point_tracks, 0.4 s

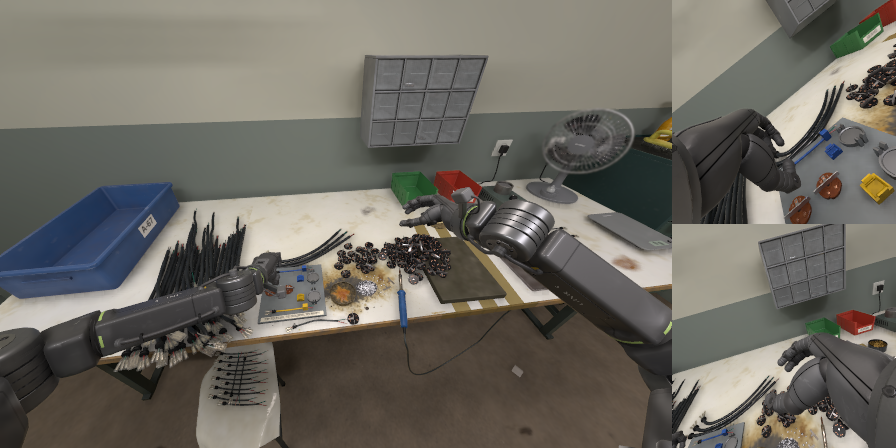R 157 -19 496, -76 23 61, 38 -61 69, 39, tips 13 14 104, 20 65 105, 5 66 105, -8 34 56, -17 33 50. L -164 138 648, 12 50 86, -1 87 -50, 11, tips 14 -22 91, 14 -56 91, 5 -36 62, -8 -34 56, -18 -33 50. Base. Head -8 38. Camera 588, 0 -79 -62
0: (466.1, 198.5, 0.423)
1: (403.5, 222.7, 0.476)
2: (407.7, 207.0, 0.517)
3: (0.013, 0.014, 0.104)
4: (0.020, 0.065, 0.105)
5: (0.005, 0.066, 0.105)
6: (-0.008, 0.034, 0.056)
7: (-0.017, 0.033, 0.050)
10: (261.6, 255.3, 0.545)
11: (277.6, 276.1, 0.641)
12: (279.0, 265.6, 0.656)
13: (0.014, -0.022, 0.091)
14: (0.014, -0.056, 0.091)
15: (0.005, -0.036, 0.062)
16: (-0.008, -0.034, 0.056)
17: (-0.018, -0.033, 0.050)
base: (0.000, 0.000, 0.000)
head: (-0.138, 0.661)

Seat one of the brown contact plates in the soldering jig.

0: (466.2, 198.4, 0.423)
1: (403.6, 222.8, 0.476)
2: (407.8, 207.0, 0.517)
3: (0.013, 0.013, 0.104)
10: (272.9, 260.0, 0.578)
11: (280.6, 286.6, 0.657)
12: (281.1, 280.3, 0.672)
13: (0.015, -0.027, 0.089)
14: (0.016, -0.048, 0.089)
15: (0.005, -0.036, 0.061)
16: (-0.008, -0.034, 0.055)
17: (-0.018, -0.033, 0.049)
head: (-0.137, 0.661)
